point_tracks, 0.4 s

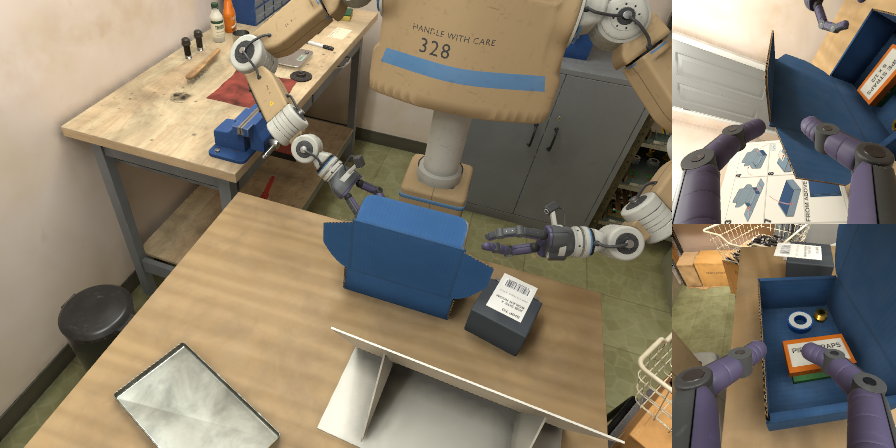R 109 -21 1142, 75 66 3, -48 58 -66, 30, tips 0 -24 146, 0 23 146. L 305 35 951, -99 0 12, 11 42 90, 31, tips 0 23 146, 0 -24 147. Base. Camera 887, 4 -73 -68
0: (343.1, 180.1, 1.139)
1: (385.5, 208.2, 1.159)
2: (376.5, 220.2, 1.126)
3: (0.000, -0.024, 0.146)
4: (0.000, 0.023, 0.146)
10: (554.6, 240.9, 0.936)
11: (488.2, 245.5, 0.973)
12: (492.9, 235.5, 0.928)
13: (0.000, 0.023, 0.146)
14: (0.000, -0.024, 0.147)
base: (0.000, 0.000, 0.000)

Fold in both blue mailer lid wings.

0: (301.3, 172.1, 1.128)
1: (347.1, 198.1, 1.134)
2: (335.8, 210.0, 1.101)
10: (575.8, 252.0, 0.927)
11: (507.9, 251.6, 0.970)
12: (513.0, 256.4, 0.922)
13: (0.000, 0.023, 0.145)
14: (0.000, -0.023, 0.147)
